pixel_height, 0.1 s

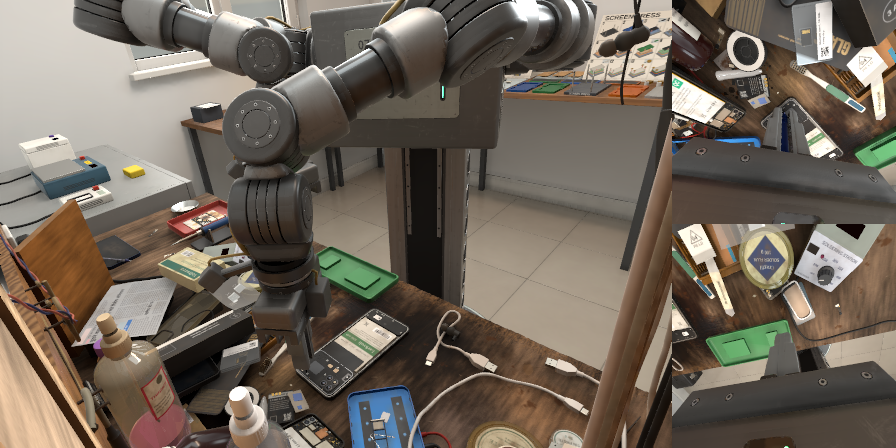R -108 333 636, 0 100 0, -68 0 73, 0. L -86 382 376, 0 100 0, 21 0 98, 8. Base. Camera 425, -5 47 88, 99 11 0

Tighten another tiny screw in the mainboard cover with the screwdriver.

R296226092 L302356039500564500492 B500500500
